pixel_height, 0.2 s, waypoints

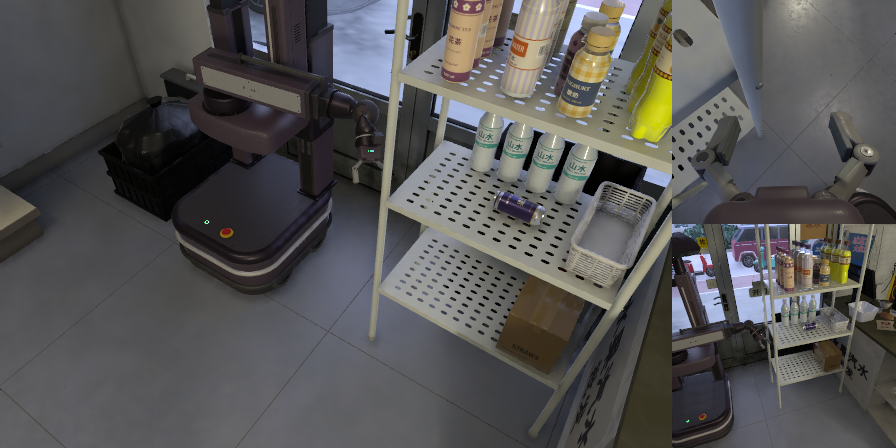R 95 898 1055, 6 62 -79, -96 -18 -22, 70. Camera 912, 0 71 71, 100 0 0

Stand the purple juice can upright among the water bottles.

R378182009505490489500
